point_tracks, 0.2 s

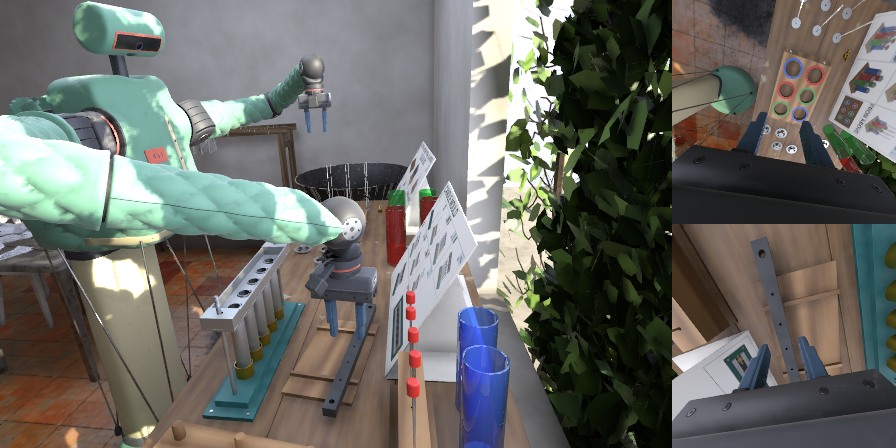R 21 195 732, 8 94 32, -95 -3 30, 40. L -68 -343 1440, 7 94 32, 99 -3 -12, 46. Camera 510, -7 -94 -32
0: (341.8, 269.8, 0.694)
1: (362.2, 330.8, 0.723)
2: (330.9, 327.3, 0.741)
10: (313.1, 93.1, 1.401)
11: (325.2, 127.4, 1.436)
12: (307.0, 128.6, 1.444)

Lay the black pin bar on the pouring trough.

0: (347.1, 276.1, 0.721)
1: (366.6, 334.6, 0.751)
2: (336.3, 331.2, 0.769)
10: (313.4, 93.3, 1.401)
11: (325.4, 127.5, 1.436)
12: (307.2, 128.7, 1.444)
